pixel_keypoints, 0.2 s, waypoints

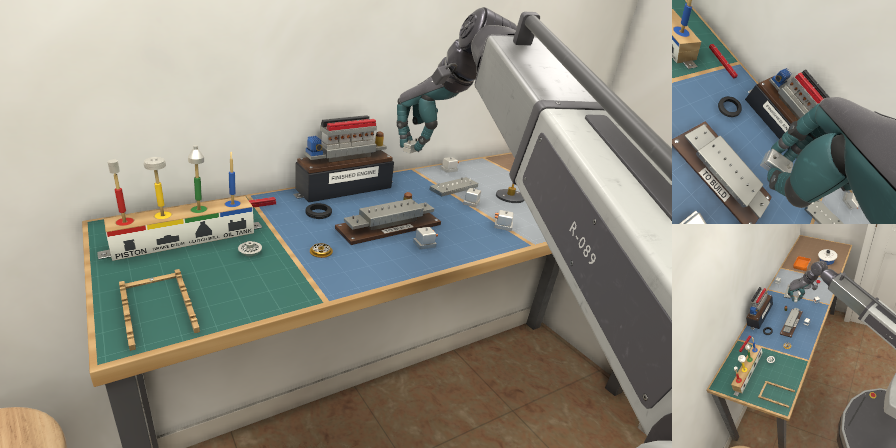R 146 -155 890, -3 88 48, -65 -38 65, 13, tips 15 34 121, 24 62 123, 6 62 123, -8 28 65, -17 31 57. Base. Camera 475, 4 -87 -48

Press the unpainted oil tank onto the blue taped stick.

R527273488526374494519369485t502519492i498490497m500489495r500501498l500500500 B500499500
